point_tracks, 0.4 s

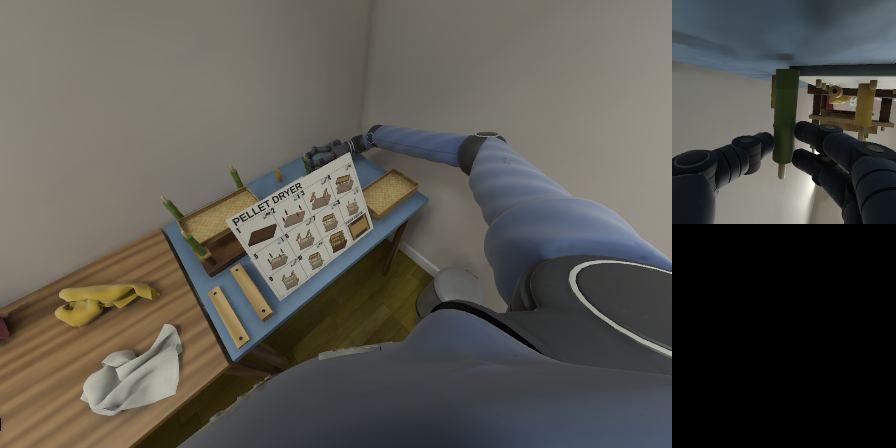R -119 -275 977, -93 35 -13, 36 74 -57, 17, tips 0 -21 176, 15 19 178, -15 19 178. Base. Camera 1479, 0 -60 -80
0: (333.2, 151.6, 0.993)
1: (306.4, 157.5, 0.988)
2: (308.9, 162.4, 0.967)
3: (0.000, -0.021, 0.176)
4: (0.015, 0.019, 0.178)
5: (-0.015, 0.019, 0.178)
base: (0.000, 0.000, 0.000)

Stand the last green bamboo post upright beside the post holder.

0: (333.2, 153.2, 0.999)
1: (307.0, 159.9, 0.989)
2: (308.5, 162.9, 0.977)
3: (0.000, -0.011, 0.173)
4: (0.015, 0.012, 0.175)
5: (-0.015, 0.012, 0.175)
